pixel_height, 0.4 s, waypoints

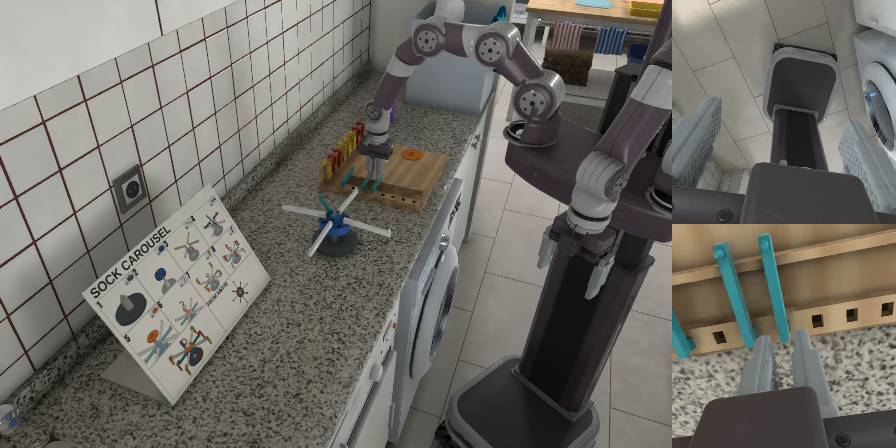R 125 889 1464, 0 100 -1, 92 0 -39, 17. L 443 691 771, 0 100 0, -60 0 80, 94. Base. Camera 971, 0 59 80, 100 0 0

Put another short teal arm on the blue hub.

R373184040501500501500 L567275280500500500500 B500500500
